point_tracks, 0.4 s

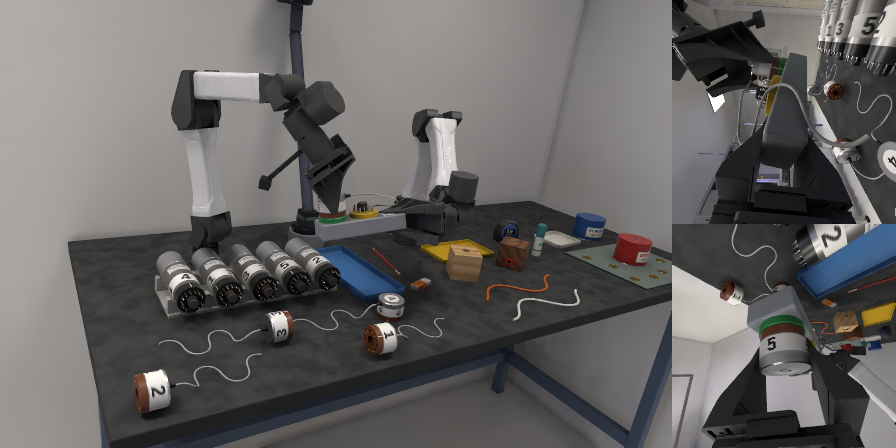R -8 -36 1053, 57 79 21, -3 -24 97, 54. L 102 -6 1090, -83 12 -54, 0 98 21, 36. Camera 541, 10 -94 -33
0: (296.2, 156.3, 1.028)
1: (331.4, 209.0, 1.017)
2: (330.6, 201.4, 1.089)
10: (425.8, 213.9, 1.156)
11: (383.4, 232.9, 1.096)
12: (383.9, 206.9, 1.084)

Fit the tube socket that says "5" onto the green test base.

0: (300.4, 152.9, 1.028)
1: (334.3, 205.6, 1.021)
2: (333.4, 199.9, 1.083)
10: (427.2, 214.0, 1.155)
11: (385.3, 230.6, 1.094)
12: (385.7, 209.8, 1.084)
